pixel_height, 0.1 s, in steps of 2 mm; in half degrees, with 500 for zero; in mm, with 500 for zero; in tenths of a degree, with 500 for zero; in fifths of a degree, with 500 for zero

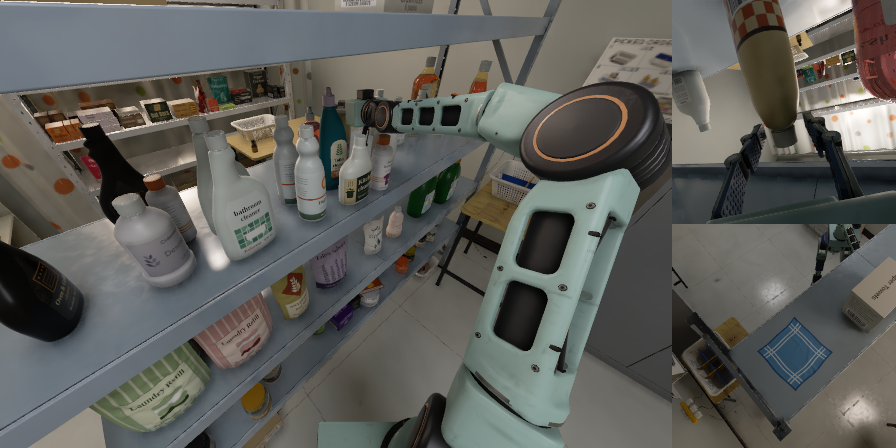R 20 205 808, -38 15 91, -92 0 -39, 61. Base. Head 0 40. Camera 1536, 0 65 76, 100 0 0

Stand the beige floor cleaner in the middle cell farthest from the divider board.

R342106666500500500460 B500500500
